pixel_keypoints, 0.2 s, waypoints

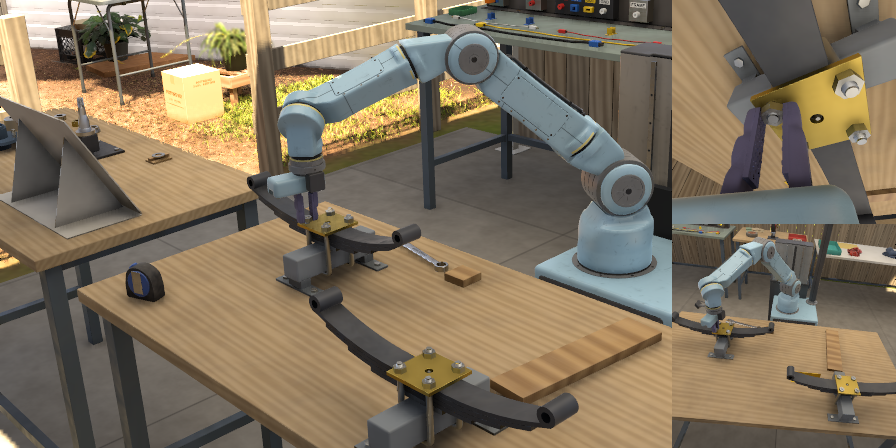R -48 -19 1933, 7 93 37, 89 -22 40, 16. Camera 824, -7 -93 -37

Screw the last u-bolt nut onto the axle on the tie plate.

R469397498468485502481484495
